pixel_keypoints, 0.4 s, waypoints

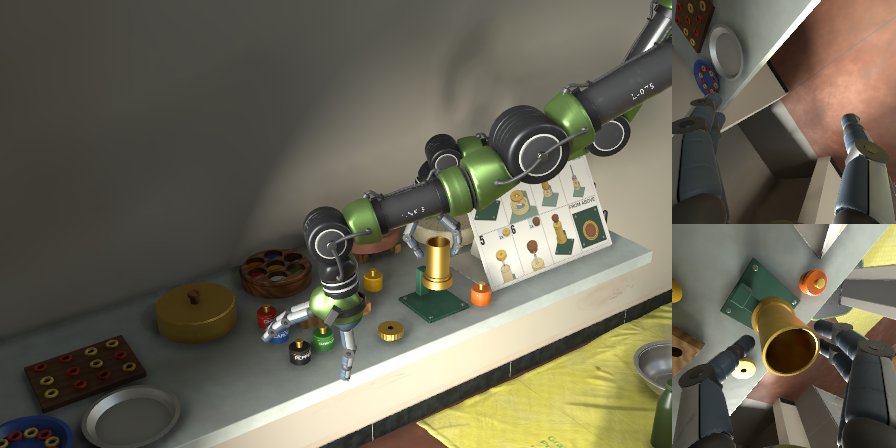R 232 59 1871, 29 88 38, 93 -16 -34, 65, tips 0 -42 145, 12 41 146, -12 40 147. L -47 219 1390, -43 75 50, 87 49 2, 126, tips 0 75 145, 12 -74 147, -12 -74 147. Base. Camera 1061, -4 -89 -45

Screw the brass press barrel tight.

R586469498579543498619531502t500500500i500500500m500500500 L502616500 B500500500
